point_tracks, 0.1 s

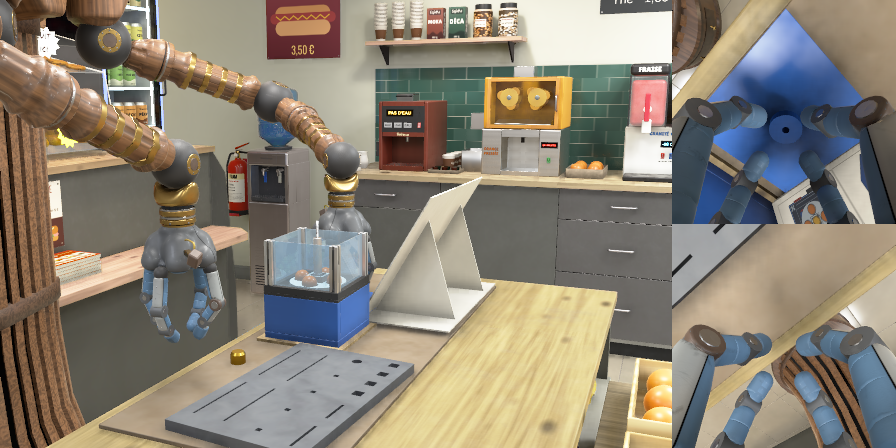R -263 178 1270, 1 98 18, -94 -5 34, 41, tips 0 -30 179, 30 0 178, 0 30 179, -30 0 178. L 13 137 1675, 0 98 18, 41 -16 90, 54, tips 0 36 179, 37 0 179, 0 -37 179, -36 0 179. Base. Camera 493, -1 -98 -18
0: (178.8, 258.2, 1.248)
1: (197.5, 328.0, 1.259)
2: (166.9, 324.3, 1.280)
3: (0.000, -0.030, 0.179)
4: (0.030, 0.000, 0.178)
5: (0.000, 0.030, 0.179)
6: (-0.030, 0.000, 0.178)
10: (340.4, 231.5, 1.654)
11: (346.9, 279.6, 1.708)
12: (334.0, 287.3, 1.642)
13: (0.000, 0.036, 0.179)
14: (0.037, 0.000, 0.179)
15: (0.000, -0.037, 0.179)
16: (-0.036, 0.000, 0.179)
base: (0.000, 0.000, 0.000)

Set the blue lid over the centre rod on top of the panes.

0: (178.5, 263.8, 1.249)
1: (197.2, 333.5, 1.260)
2: (166.7, 329.8, 1.281)
3: (0.000, -0.031, 0.179)
4: (0.029, 0.000, 0.178)
5: (0.000, 0.031, 0.179)
6: (-0.030, 0.000, 0.179)
10: (340.3, 231.4, 1.654)
11: (346.8, 279.5, 1.708)
12: (333.8, 287.2, 1.642)
13: (0.000, 0.037, 0.179)
14: (0.037, 0.000, 0.178)
15: (0.000, -0.036, 0.178)
16: (-0.036, 0.000, 0.178)
